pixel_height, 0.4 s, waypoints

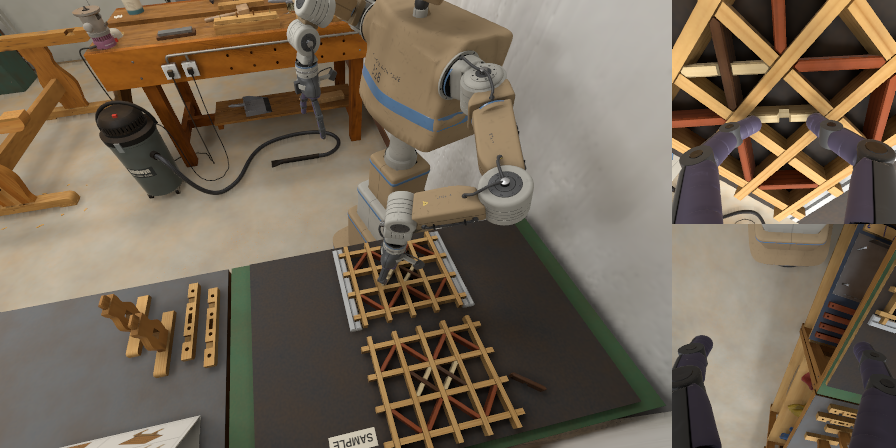R -92 543 819, 0 100 0, 44 0 -90, 126, tips 0 -74 146, 0 74 147. L 129 821 442, 0 100 0, -56 0 -83, 41, tips 0 29 146, 0 -29 146. Base. Camera 881, -3 79 61, 100 4 0

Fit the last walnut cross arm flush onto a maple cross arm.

R312120339500500500500i500500500 L389269076500499500501t500501500i500500501 B499501499
